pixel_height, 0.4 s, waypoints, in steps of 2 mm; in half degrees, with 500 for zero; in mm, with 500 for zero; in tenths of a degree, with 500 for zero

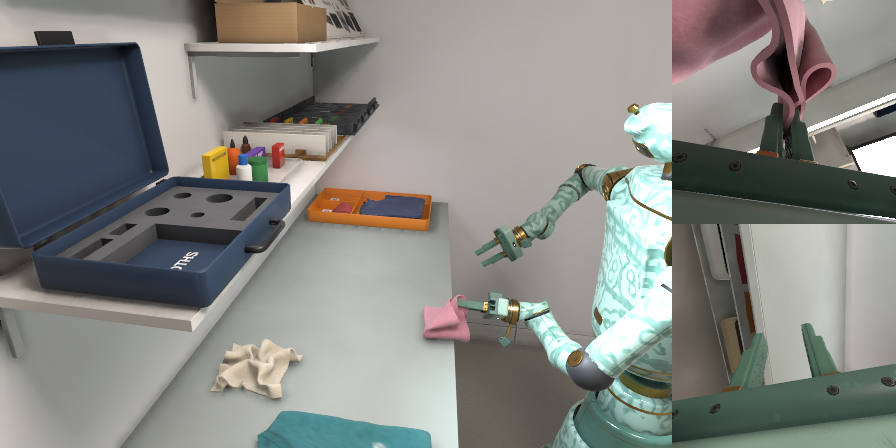R 488 699 1400, -85 53 -5, -53 -85 -1, 39. L 350 714 1139, -98 -6 20, -12 -64 -76, 5. Base. Camera 1606, 0 38 92, 100 0 0

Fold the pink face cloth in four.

R481257454501499500500 L459302440473499505495 B500500500
